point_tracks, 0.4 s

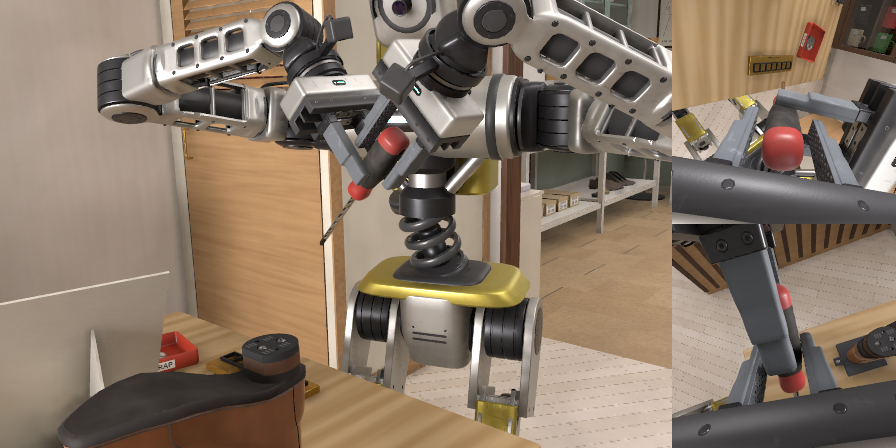R 41 -61 742, 45 83 -34, -77 17 -62, 32. L 49 -72 729, -43 59 68, -48 -79 38, 50. Base. Camera 470, -4 -98 -21
0: (323.6, 87.2, 0.782)
1: (388.6, 165.7, 0.758)
2: (354.4, 171.5, 0.726)
10: (438.5, 75.5, 0.647)
11: (364.0, 133.6, 0.742)
12: (396.4, 181.4, 0.716)
base: (0.000, 0.000, 0.000)

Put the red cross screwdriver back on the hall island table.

0: (324.5, 102.0, 0.791)
1: (379.5, 184.5, 0.762)
2: (349.4, 189.5, 0.740)
10: (486.3, 8.9, 0.592)
11: (399.4, 80.8, 0.688)
12: (435.9, 130.4, 0.661)
